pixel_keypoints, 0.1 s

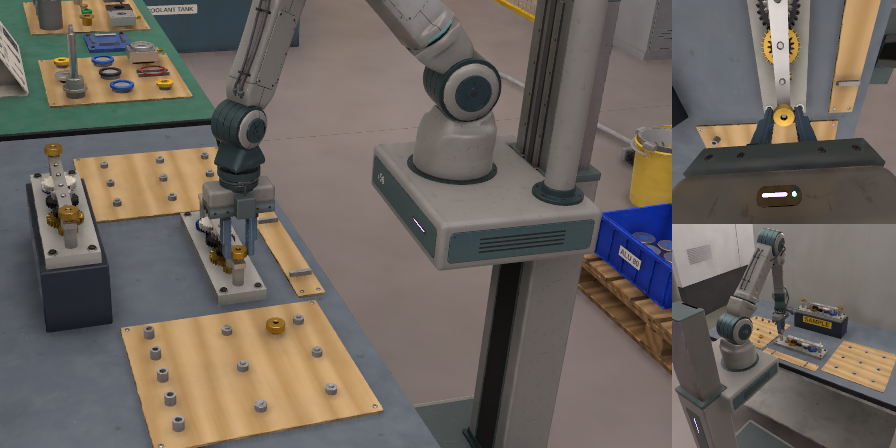R -164 42 1622, -5 89 45, 93 -12 35, 29. Base. Camera 870, 5 -89 -46

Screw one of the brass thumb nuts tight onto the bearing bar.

R403439500396534506408536495
